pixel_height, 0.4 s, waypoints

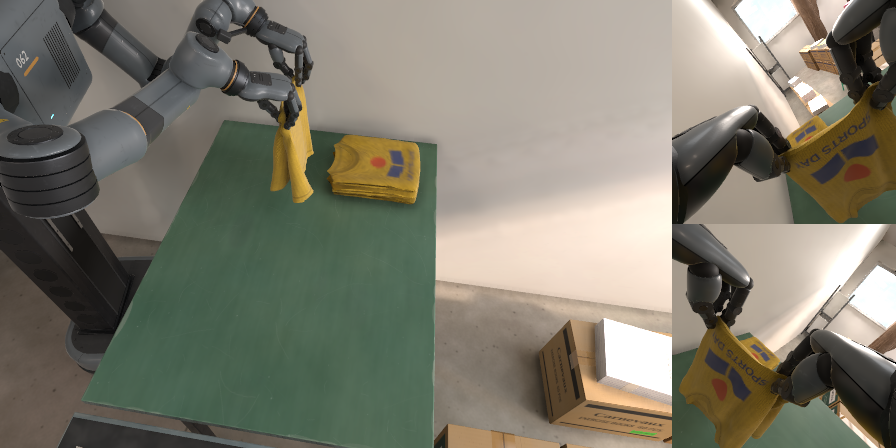R -100 571 759, 19 97 15, 96 -21 16, 1, tips 20 34 124, 24 52 126, 6 52 125, -13 48 121. L -83 574 899, 21 98 -4, -97 21 13, 0, tips 9 -36 123, 24 -51 125, 6 -56 127, -13 -47 121. Base. Camera 858, 1 78 63, 100 -2 0

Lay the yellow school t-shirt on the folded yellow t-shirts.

R282115289500500500499t503542476i498472486m500487493r500500500 L294078287501500500499t514458476i498525487m500518490r499499500 B501500501
